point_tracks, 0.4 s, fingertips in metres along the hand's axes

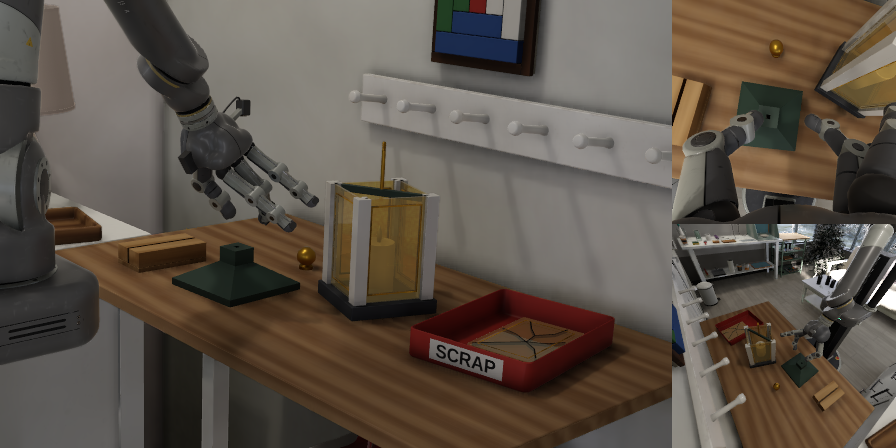R -147 -23 1753, 33 77 54, 77 11 -63, 56, tips 0 -41 176, 30 125 157, 0 39 178, -30 125 157. Camera 561, 4 -97 -25
0: (214.0, 148.3, 1.687)
1: (226.5, 206.3, 1.777)
2: (260.5, 211.3, 1.728)
3 thumb: (0.000, -0.041, 0.176)
4 index: (0.030, 0.125, 0.157)
5 middle: (0.000, 0.039, 0.178)
6 ring: (-0.030, 0.125, 0.157)

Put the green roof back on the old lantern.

0: (206.9, 159.5, 1.708)
1: (220.0, 213.7, 1.801)
2: (250.4, 223.3, 1.749)
6 ring: (-0.030, 0.124, 0.156)
